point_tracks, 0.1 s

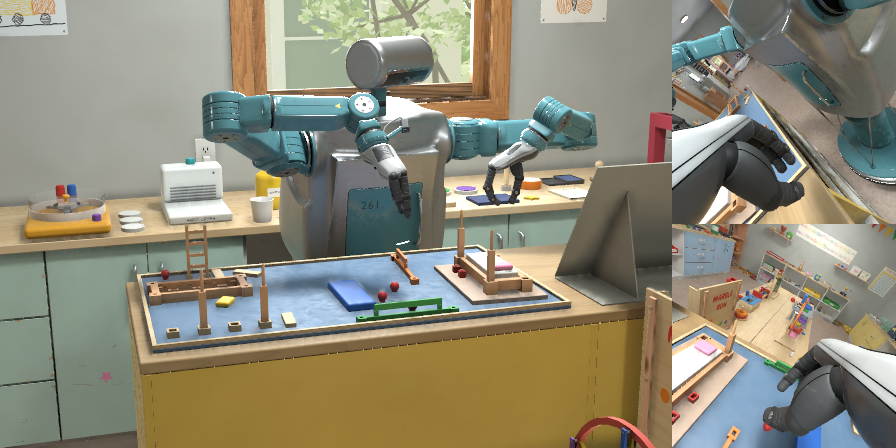R 137 -30 1889, 27 93 24, 17 20 -96, 13, tips 15 27 125, 15 68 126, 6 42 72. L 393 -59 2194, 1 97 24, 99 -5 16, 22, tips 15 -28 124, 23 -65 125, 6 -65 125. Base. Camera 591, -1 -97 -24
0: (387.8, 151.6, 1.860)
1: (401.1, 206.7, 1.905)
2: (405.1, 209.7, 1.873)
3: (0.015, 0.027, 0.125)
4: (0.015, 0.068, 0.126)
5: (0.006, 0.042, 0.072)
10: (504.8, 147.1, 2.165)
11: (511.8, 197.5, 2.197)
12: (494.5, 198.3, 2.190)
13: (0.015, -0.028, 0.124)
14: (0.023, -0.065, 0.125)
15: (0.006, -0.065, 0.125)
base: (0.000, 0.000, 0.000)

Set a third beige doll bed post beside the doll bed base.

0: (365.3, 151.6, 1.826)
1: (379.1, 207.6, 1.872)
2: (383.0, 210.8, 1.840)
5: (0.006, 0.043, 0.074)
10: (504.8, 147.1, 2.165)
11: (511.9, 197.5, 2.197)
12: (494.5, 198.4, 2.190)
14: (0.023, -0.065, 0.126)
15: (0.006, -0.066, 0.125)
